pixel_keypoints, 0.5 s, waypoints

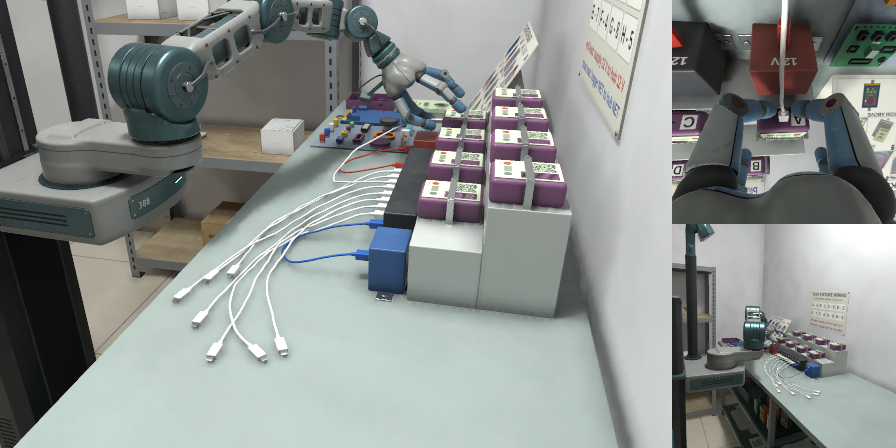R 225 -242 1310, 67 70 24, 64 -71 30, 90, tips 0 -26 157, 26 0 157, 0 83 157, -87 0 157. Base. Camera 1276, -1 -90 -44

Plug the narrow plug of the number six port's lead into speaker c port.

R584221474576316481616290490t500499500i501500500m500500500r500500500
